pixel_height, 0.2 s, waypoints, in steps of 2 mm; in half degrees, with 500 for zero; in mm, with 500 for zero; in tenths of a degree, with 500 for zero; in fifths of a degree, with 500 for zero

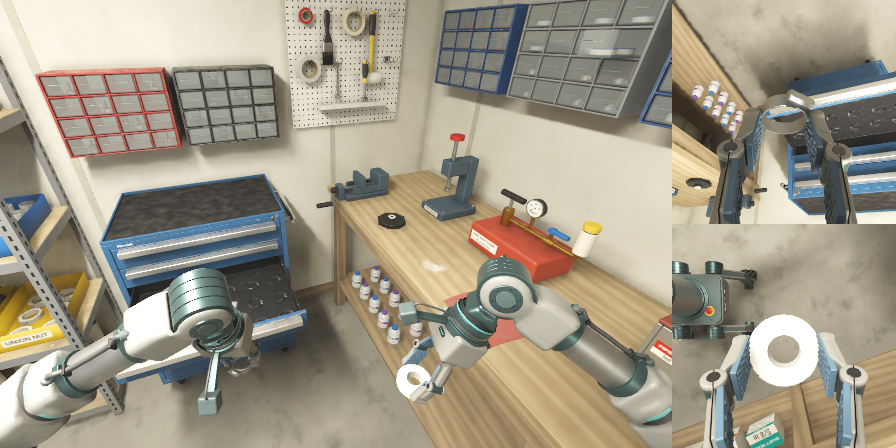R 133 491 329, -44 90 -1, -3 0 100, 51. L -167 488 365, -1 94 35, -100 0 0, 34. Base. Head 0 30. Camera 1613, 0 51 86, 100 0 0

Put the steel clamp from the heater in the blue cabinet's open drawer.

R415376561500500500490 L240356563500500500491 B561474523
